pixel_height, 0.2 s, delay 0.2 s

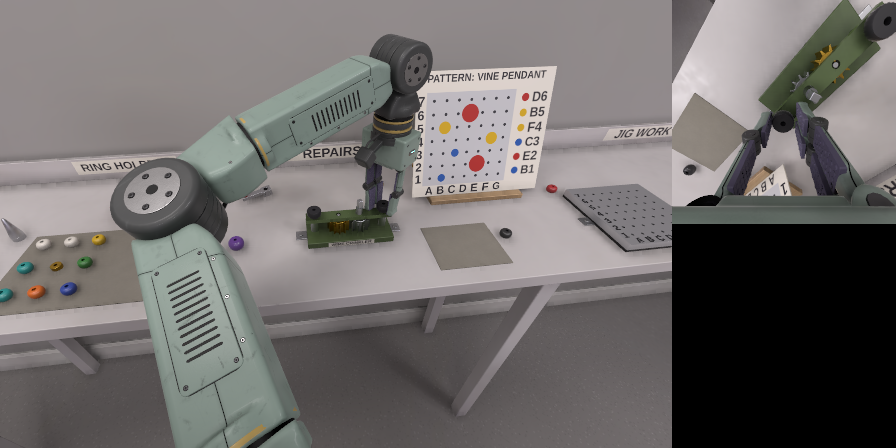R 91 373 496, 0 100 0, -76 0 65, 30. Camera 445, 0 66 76, 100 0 0

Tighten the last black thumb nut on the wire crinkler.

R382201071500489500505
